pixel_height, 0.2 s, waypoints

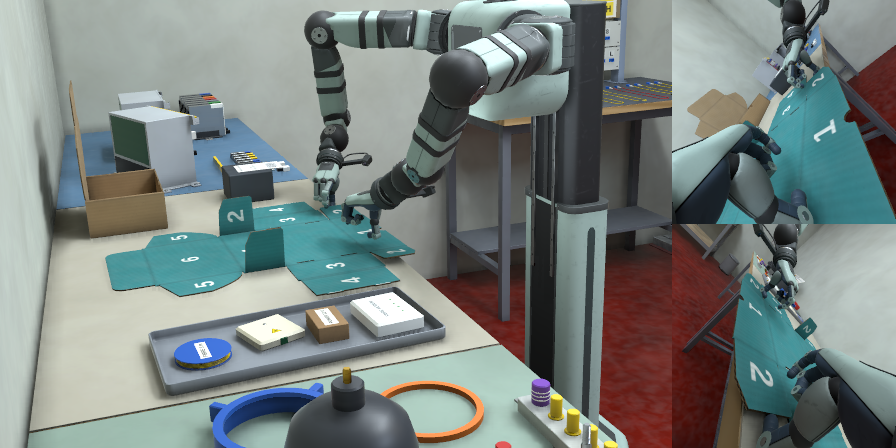R -44 529 1839, -6 95 -30, -21 -31 -93, 32, tips 11 9 91, 13 70 91, 5 37 62, -9 34 55. L 18 513 1611, -23 95 20, 70 31 -65, 32, tips 13 -9 91, 13 -70 92, 5 -36 62, -8 -34 56. Base. Camera 537, -2 29 96, 100 5 0

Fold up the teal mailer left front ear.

R332211006499500500499t502500500i499500500m500500500r500500500 L357231024500499500499t500500500i500500500m500500500r500500500 B500500500
